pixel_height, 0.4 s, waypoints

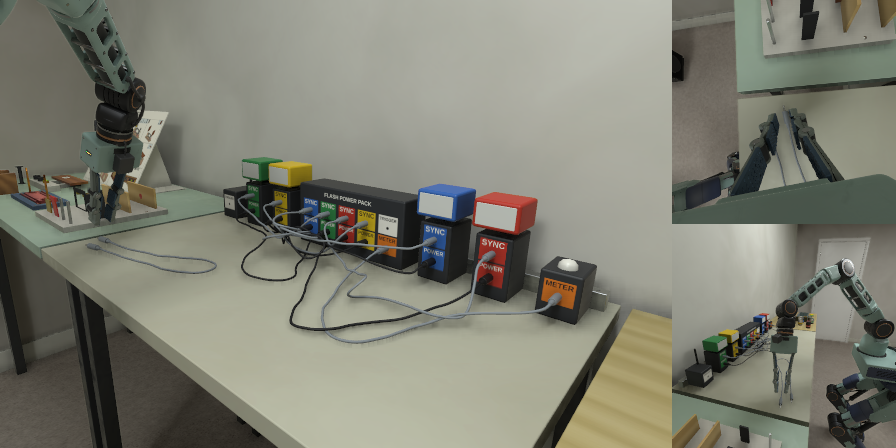R -500 243 917, -35 91 22, 53 0 85, 22. Base. Camera 312, 0 27 96, 100 -2 0

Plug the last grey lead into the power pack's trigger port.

R104231025500501500500 B500500500
